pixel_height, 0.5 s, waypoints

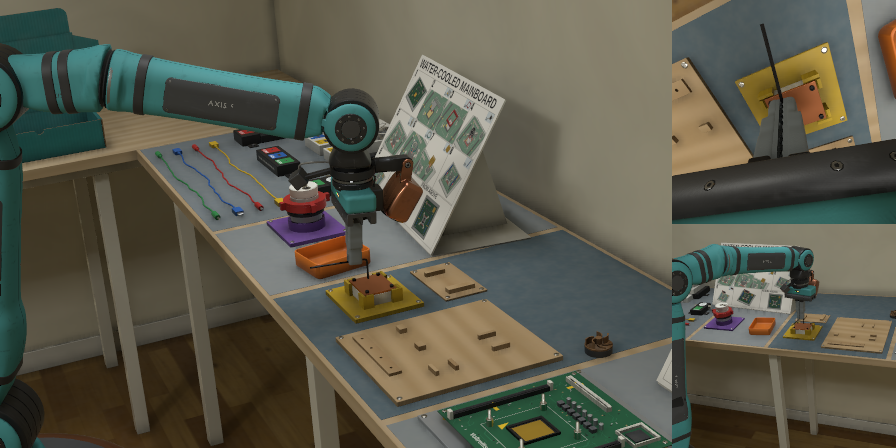R -27 681 1649, -6 100 2, -22 -3 97, 2. Camera 763, -3 35 93, 100 8 0

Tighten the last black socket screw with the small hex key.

R349263078500483500498
